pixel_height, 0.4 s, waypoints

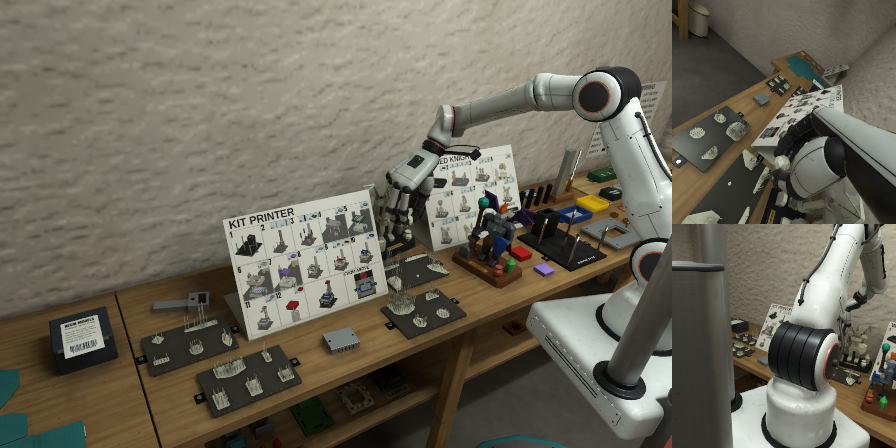R 246 659 1175, 1 100 1, -80 1 -60, 20, tips 21 46 176, 34 86 178, 9 88 177, -14 60 80, -31 59 72. Base. Camera 853, 3 51 86, 100 -6 0

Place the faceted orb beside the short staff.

R394193236501500500485t502520494i498490497m500491496r500500500l501499500
